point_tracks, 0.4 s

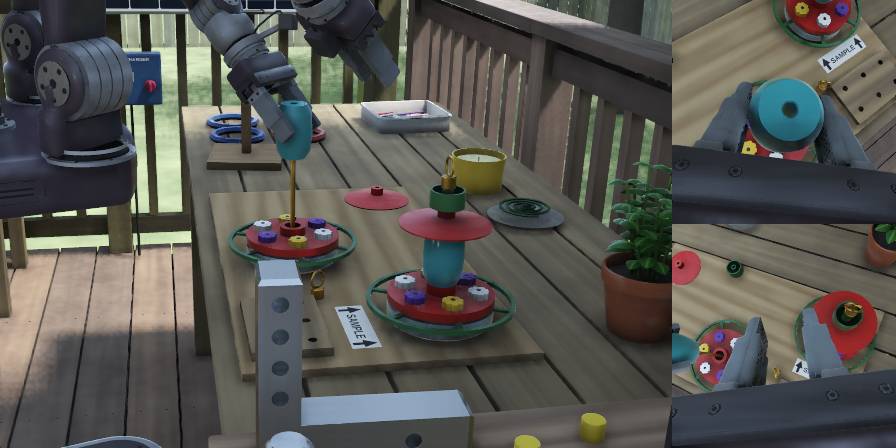R 52 -198 1164, 50 53 68, 66 27 -70, 34. L -58 -146 1359, 56 82 -10, -55 28 -79, 57. Camera 557, 2 -94 -34
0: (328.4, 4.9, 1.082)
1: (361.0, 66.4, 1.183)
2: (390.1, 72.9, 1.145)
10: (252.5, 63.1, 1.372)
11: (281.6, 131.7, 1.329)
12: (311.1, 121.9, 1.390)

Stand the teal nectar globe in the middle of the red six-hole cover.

0: (328.5, 5.0, 1.082)
1: (361.1, 66.5, 1.183)
2: (390.2, 73.0, 1.145)
10: (252.3, 115.0, 1.400)
11: (283.5, 182.6, 1.363)
12: (307.1, 173.0, 1.412)
